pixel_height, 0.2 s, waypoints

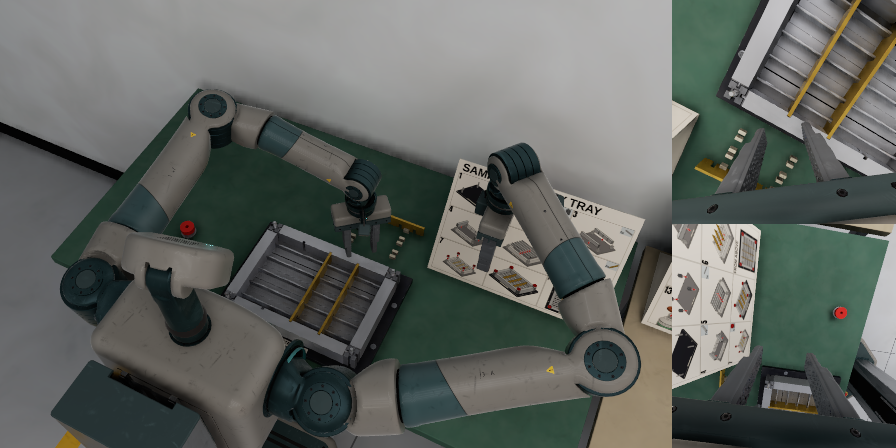R 269 1128 728, 0 100 0, -44 0 -90, 60. L 16 1353 889, 0 100 0, -98 0 -20, 51. Base. Camera 1455, -3 81 58, 100 3 0

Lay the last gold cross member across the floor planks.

R489251327 L371227102501460499508 B500500500
